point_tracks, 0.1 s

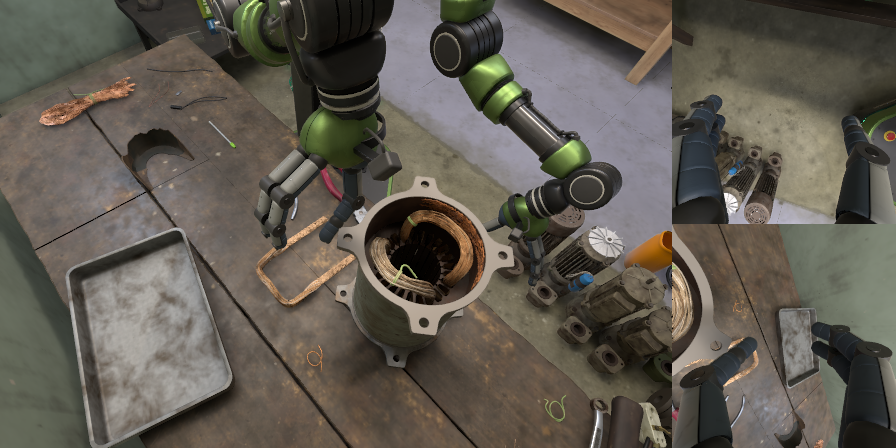R -37 7 433, -38 86 35, -71 -3 -71, 60, tips 0 -39 145, 12 38 146, -12 38 146. L 354 75 814, -12 77 62, -77 -47 43, 126, tips 0 75 145, 12 -74 147, -12 -74 147. Camera 1403, 1 -50 -87
0: (343.8, 130.8, 0.392)
1: (327.8, 230.1, 0.461)
2: (274.1, 228.9, 0.405)
3: (0.000, -0.039, 0.145)
4: (0.012, 0.038, 0.146)
5: (-0.012, 0.038, 0.146)
10: (524.2, 213.5, 0.740)
11: (468.6, 241.1, 0.846)
12: (533.9, 275.7, 0.783)
13: (0.000, 0.075, 0.145)
14: (0.012, -0.074, 0.147)
15: (-0.012, -0.074, 0.147)

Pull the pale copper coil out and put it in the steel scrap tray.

0: (417.1, 136.2, 0.386)
1: (368.4, 234.6, 0.446)
2: (327.9, 222.9, 0.382)
